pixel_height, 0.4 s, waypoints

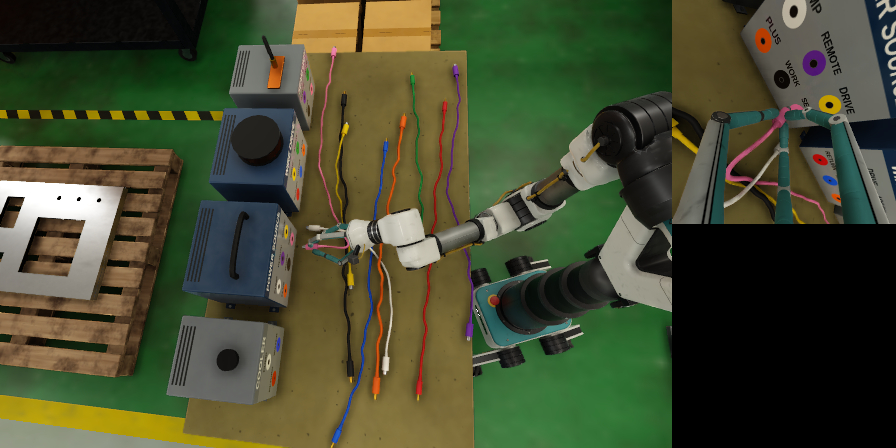R -184 1018 285, -84 55 1, -27 -44 86, 11, tips 0 -15 198, 7 4 197, -12 7 198. Base. Camera 1089, -11 94 32, 99 12 0

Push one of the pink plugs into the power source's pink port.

R309238056502517499489t500510497i499499500m510488495 B500500500
